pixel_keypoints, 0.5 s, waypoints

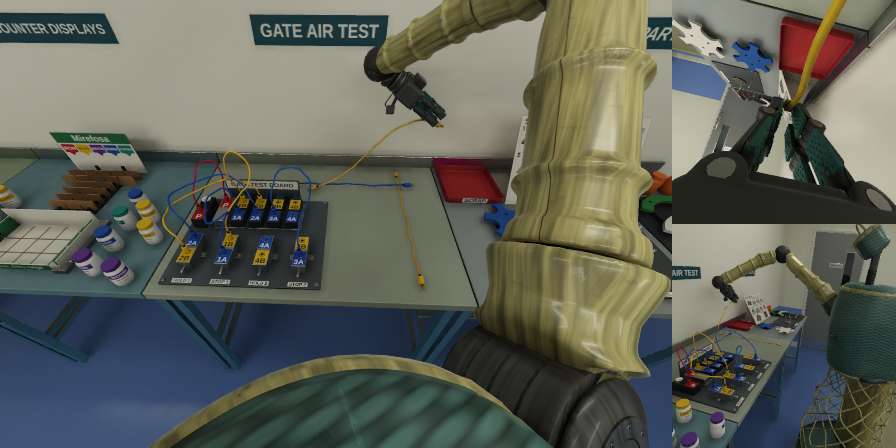R 306 -335 831, 81 48 34, 14 -72 68, 15. Base. Head -30 46. Camera 670, 0 -69 -72

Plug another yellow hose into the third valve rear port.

R578163311596238348597234339 B500500500 E501500
